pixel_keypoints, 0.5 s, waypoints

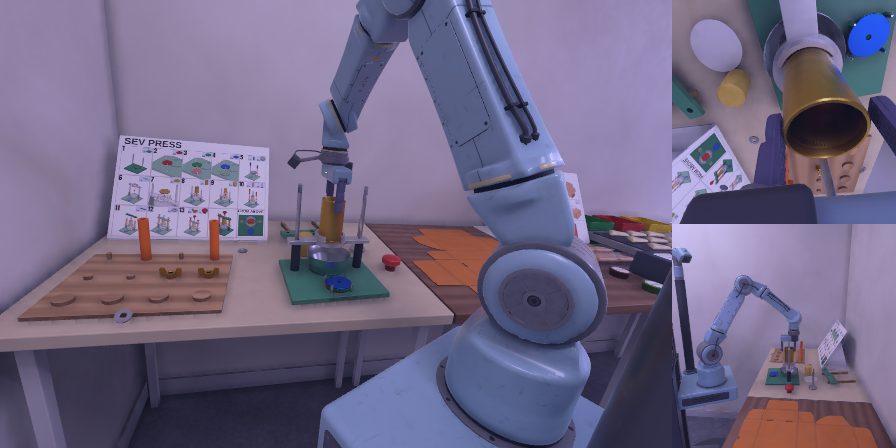R -15 -58 745, -10 95 30, 30 32 -90, 62. Base. Camera 351, 10 -95 -30

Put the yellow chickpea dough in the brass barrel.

R499361491488433491499443492 B500500500
